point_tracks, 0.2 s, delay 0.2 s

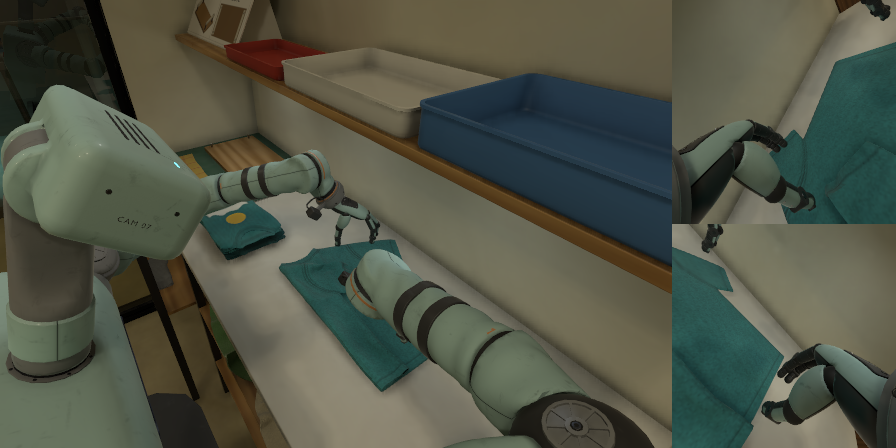R 136 184 661, 3 82 58, 83 -34 44, 36, tips 13 16 104, 18 64 105, 3 67 105. L 44 36 876, 2 82 57, -99 10 -12, 66, tips 13 0 105, 18 -77 105, 3 -81 105. Base. Camera 609, -1 -82 -57
0: (421.3, 278.8, 0.592)
1: (401.7, 337.7, 0.649)
2: (425.9, 322.7, 0.674)
3: (0.013, 0.016, 0.104)
4: (0.018, 0.064, 0.105)
5: (0.003, 0.067, 0.105)
10: (355.0, 193.3, 0.807)
11: (335.5, 240.9, 0.870)
12: (372.7, 236.8, 0.881)
13: (0.013, 0.000, 0.105)
14: (0.018, -0.077, 0.105)
15: (0.003, -0.081, 0.105)
base: (0.000, 0.000, 0.000)

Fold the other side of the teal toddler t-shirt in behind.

0: (438.2, 268.0, 0.608)
1: (419.7, 324.6, 0.667)
2: (437.1, 313.7, 0.687)
3: (0.014, 0.028, 0.102)
4: (0.018, 0.055, 0.104)
5: (0.004, 0.062, 0.105)
10: (369.0, 187.4, 0.823)
11: (351.3, 234.2, 0.887)
12: (382.5, 231.1, 0.895)
13: (0.013, -0.007, 0.105)
14: (0.018, -0.070, 0.105)
15: (0.003, -0.073, 0.105)
